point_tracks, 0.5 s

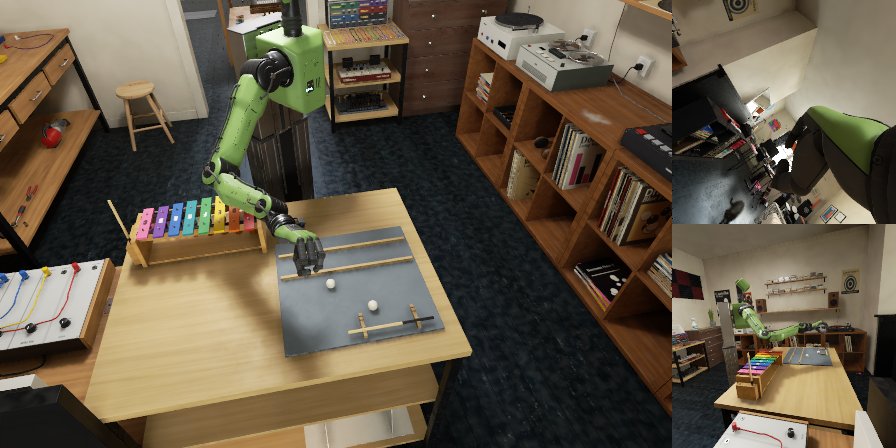R -55 119 929, 21 95 -23, 57 -30 -77, 9, tips 17 30 105, 18 65 106, 6 44 73, -10 40 65. Base. Camera 981, -3 -74 -68
0: (301.1, 225.1, 0.956)
1: (307.7, 276.5, 0.940)
2: (314.4, 273.9, 0.918)
3: (0.017, 0.030, 0.105)
4: (0.018, 0.065, 0.106)
5: (0.006, 0.044, 0.073)
6: (-0.010, 0.040, 0.065)
base: (0.000, 0.000, 0.000)

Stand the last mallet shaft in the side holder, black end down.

0: (318.1, 253.5, 0.966)
1: (324.2, 302.4, 0.982)
2: (329.2, 304.0, 0.953)
3: (0.017, 0.028, 0.107)
4: (0.017, 0.066, 0.108)
5: (0.006, 0.043, 0.075)
6: (-0.010, 0.040, 0.066)
